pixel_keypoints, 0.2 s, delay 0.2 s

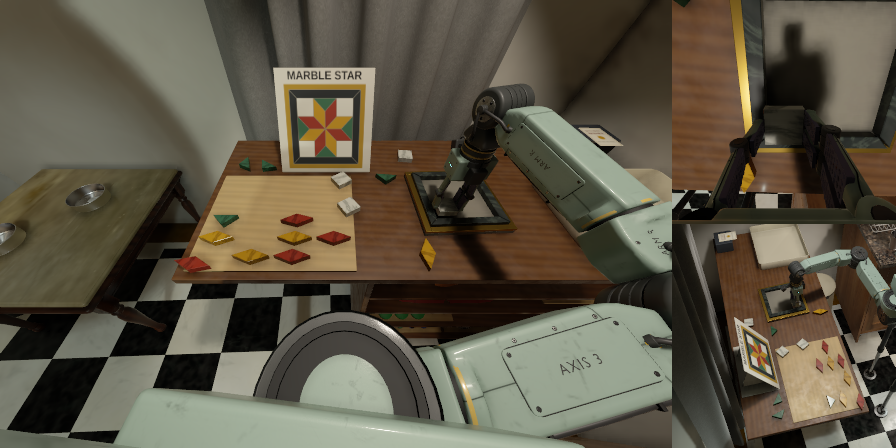R 299 -60 598, 0 62 79, 100 -4 2, 49. Base. Camera 1302, 0 -61 -79

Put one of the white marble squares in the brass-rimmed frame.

R629417517599471514620469514
